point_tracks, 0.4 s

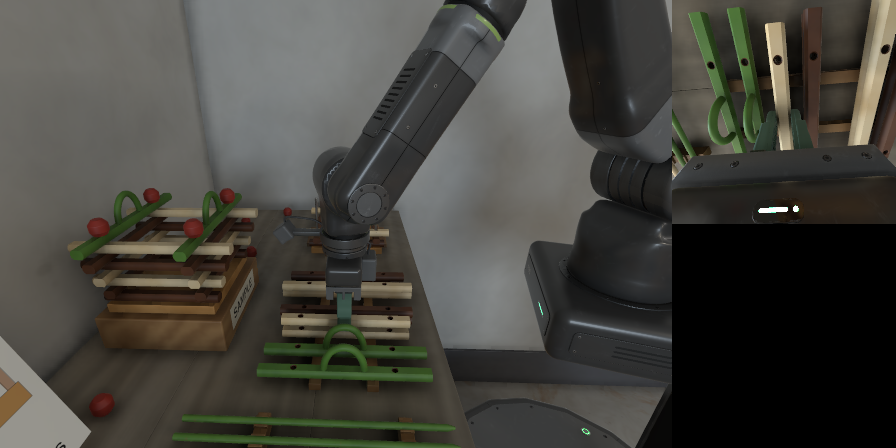R 13 146 532, 1 92 40, 5 -40 91, 17. Base. Camera 397, -1 -92 -40
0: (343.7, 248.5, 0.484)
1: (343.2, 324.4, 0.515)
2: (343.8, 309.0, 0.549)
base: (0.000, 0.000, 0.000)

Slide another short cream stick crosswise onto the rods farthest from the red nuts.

0: (350.7, 199.6, 0.510)
1: (347.7, 273.1, 0.546)
2: (352.1, 264.2, 0.571)
